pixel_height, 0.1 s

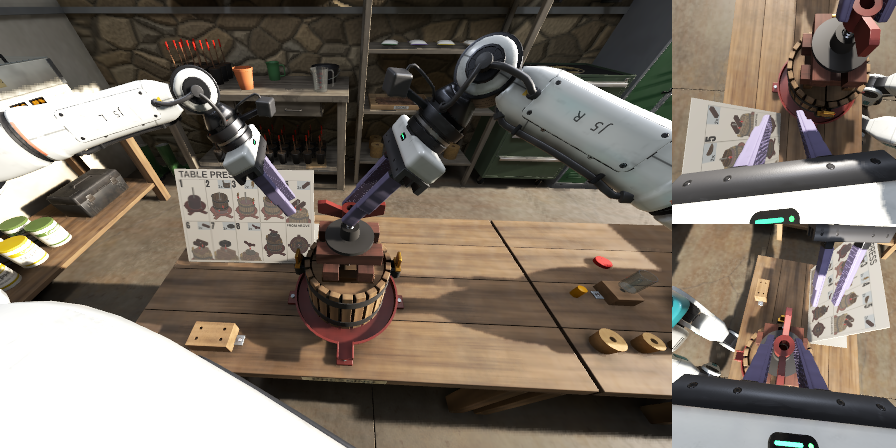R 27 269 311, -57 82 2, 4 0 100, 34. L -110 328 407, 41 91 7, 16 0 -99, 43. Base. Camera 616, 0 70 72, 100 0 0

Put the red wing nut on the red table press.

R350210346499512500467 L288202289
